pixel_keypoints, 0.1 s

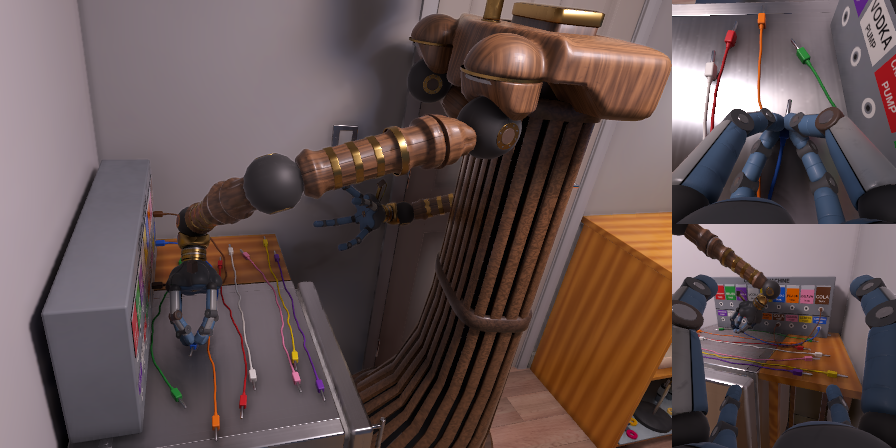R 1 -33 1510, -82 1 -57, -54 31 78, 195, tips 0 -110 179, 109 0 179, 0 109 179, -109 0 179. L -328 263 1116, 9 95 -30, -52 -21 -83, 8, tips 0 12 176, 11 0 176, 4 -16 178, -17 5 178. Base. Camera 810, 10 -89 -45

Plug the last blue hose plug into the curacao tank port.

R529483500519465500482498500t500500500i500500500m500500500r500500500 L358579496355656498362656493t500497498i495501498m495510495r510495495 B500500500
